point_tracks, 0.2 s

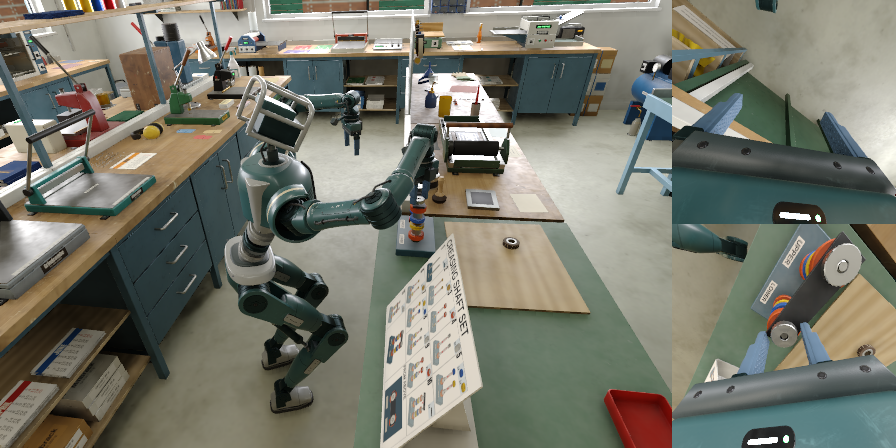R 265 -83 1253, 4 84 54, 77 -37 52, 45. L 69 -333 1714, 4 84 54, -31 -50 81, 110. Base. Camera 807, -4 -84 -54
0: (421.1, 162.2, 1.188)
1: (411.3, 200.4, 1.236)
2: (424.8, 193.5, 1.270)
10: (350.3, 119.7, 1.649)
11: (345.9, 141.8, 1.766)
12: (356.1, 152.1, 1.661)
base: (0.000, 0.000, 0.000)

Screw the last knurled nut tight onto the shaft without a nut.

0: (421.2, 162.2, 1.188)
1: (415.6, 201.7, 1.228)
2: (420.6, 192.4, 1.278)
10: (350.4, 119.8, 1.649)
11: (345.9, 141.8, 1.766)
12: (356.2, 152.1, 1.661)
